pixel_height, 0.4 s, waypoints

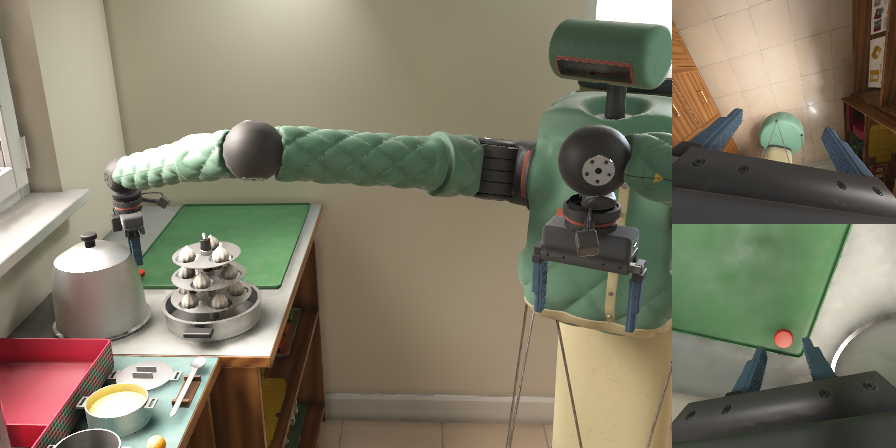R -526 760 1799, 1 100 0, 37 0 -93, 50. L 306 508 947, 0 100 0, -84 0 54, 110. Base. Camera 830, -2 36 93, 100 5 0

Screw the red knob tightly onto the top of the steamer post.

R137272024501500501500 L583310323 B500500500
